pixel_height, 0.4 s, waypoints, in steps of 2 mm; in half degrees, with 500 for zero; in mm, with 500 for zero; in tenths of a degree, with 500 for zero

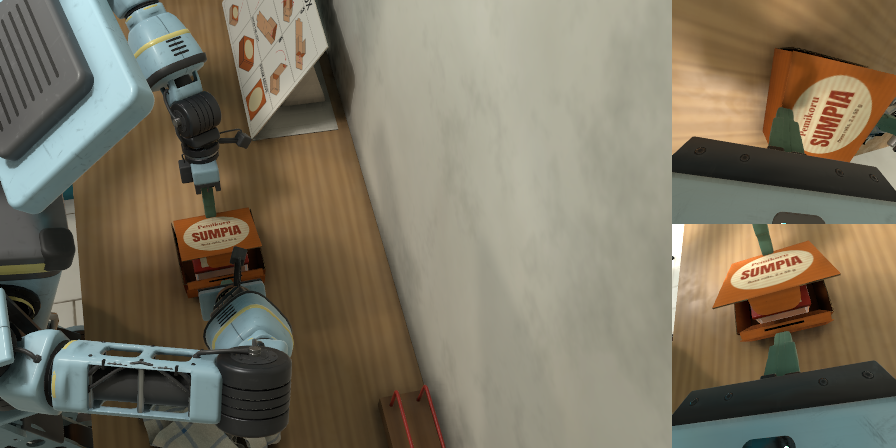R -95 1421 764, -16 74 65, 97 0 24, 0. L -141 1432 937, 11 91 -39, 21 -41 -89, 0. Base. Camera 2281, 6 84 54, 100 -7 0

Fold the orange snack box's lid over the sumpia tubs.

R228287431495512503536 L208202426491500499500 B500500500
